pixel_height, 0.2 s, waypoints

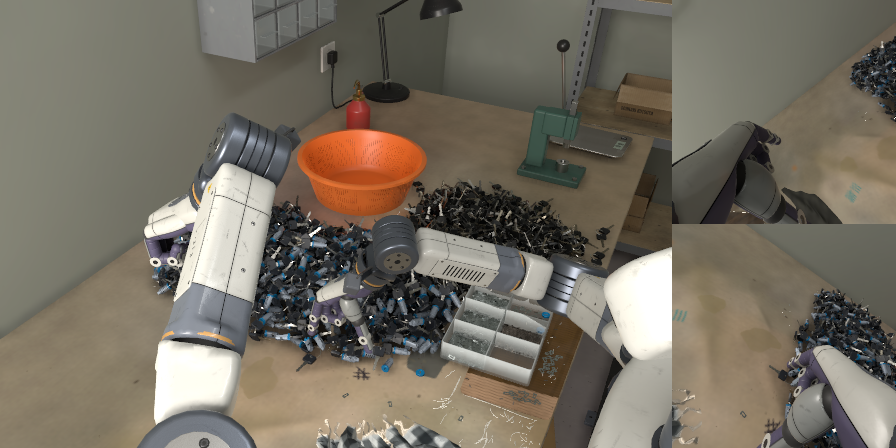R 12 797 879, 6 98 -16, -84 14 52, 72, tips 15 -12 123, 15 106 124, 6 43 74, -10 40 67, -21 39 60. L -172 506 680, 0 100 0, 87 0 -49, 72, tips 15 12 123, 15 -106 124, 6 -43 75, -10 -40 66, -21 -39 59. Base. Camera 908, 0 54 84, 100 -1 0

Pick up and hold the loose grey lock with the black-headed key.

R321341091518501494499t500500500i500500500m500500500r500500500l500500500 L195270402500500500499t500500500i500500500m500501501r500501500l500500500
